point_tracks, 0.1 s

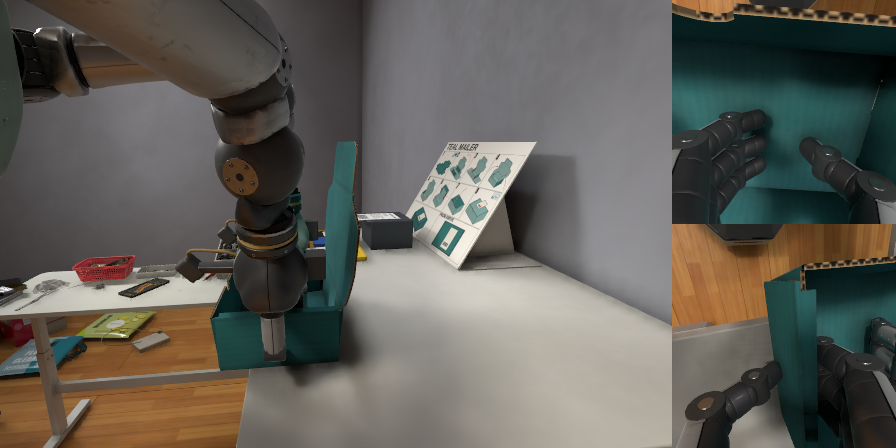R -70 144 446, -1 85 52, -10 -52 85, 4, tips 0 -9 142, 23 12 145, 0 12 146, -23 13 146. L -79 125 591, 2 98 21, -11 -20 97, 27, tips 0 23 144, 23 -24 146, 0 -22 146, -23 -22 146. Base. Camera 269, -1 -98 -22
0: (269.7, 262.9, 0.383)
1: (277.1, 349.9, 0.435)
2: (277.8, 334.2, 0.456)
3: (0.000, -0.009, 0.142)
4: (0.023, 0.012, 0.145)
5: (0.000, 0.012, 0.146)
6: (-0.023, 0.013, 0.146)
10: (282.1, 227.7, 0.566)
11: (286.3, 294.9, 0.614)
12: (285.8, 306.8, 0.568)
13: (0.000, 0.023, 0.144)
14: (0.023, -0.024, 0.146)
15: (0.000, -0.022, 0.146)
16: (-0.023, -0.022, 0.146)
base: (0.000, 0.000, 0.000)

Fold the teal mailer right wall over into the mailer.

0: (270.0, 261.8, 0.381)
1: (277.8, 346.6, 0.437)
2: (278.3, 333.3, 0.454)
3: (0.000, 0.012, 0.130)
4: (0.023, 0.002, 0.141)
5: (0.000, 0.001, 0.142)
6: (-0.023, 0.001, 0.141)
10: (281.1, 233.5, 0.569)
11: (285.3, 299.6, 0.618)
12: (284.6, 312.3, 0.570)
13: (0.000, 0.024, 0.145)
14: (0.023, -0.023, 0.147)
15: (0.000, -0.022, 0.147)
16: (-0.023, -0.022, 0.147)
